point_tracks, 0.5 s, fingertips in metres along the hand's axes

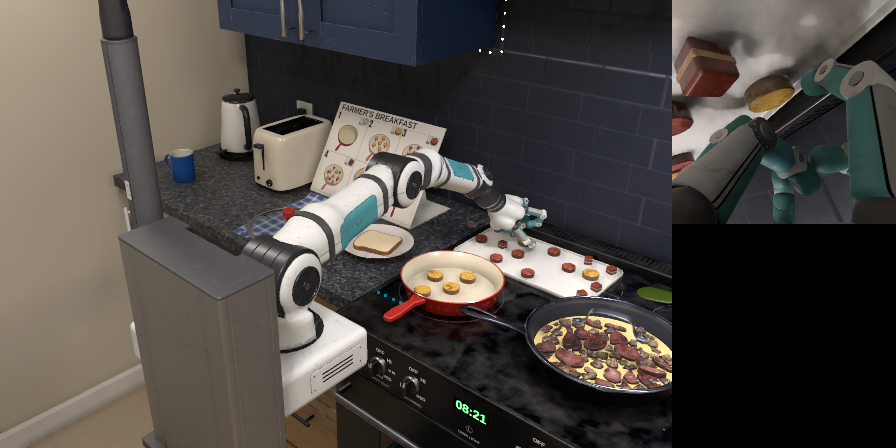R 513 26 1809, 67 53 53, 66 -74 -10, 39, tips 0 28 100, 33 -11 147, 16 22 108, -16 22 108, -33 -11 147. Base. Camera 872, -2 -90 -44
0: (502.0, 208.8, 1.746)
1: (518.4, 241.0, 1.812)
2: (533.6, 224.7, 1.806)
3 thumb: (0.000, 0.028, 0.100)
4 index: (0.033, -0.011, 0.147)
5 middle: (0.016, 0.022, 0.108)
6 ring: (-0.016, 0.022, 0.108)
7 little: (-0.033, -0.011, 0.147)
base: (0.000, 0.000, 0.000)

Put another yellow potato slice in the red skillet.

0: (501.9, 211.7, 1.750)
1: (518.3, 243.7, 1.816)
2: (533.5, 227.4, 1.810)
4 index: (0.033, -0.010, 0.147)
5 middle: (0.016, 0.021, 0.109)
6 ring: (-0.015, 0.022, 0.109)
7 little: (-0.033, -0.010, 0.147)
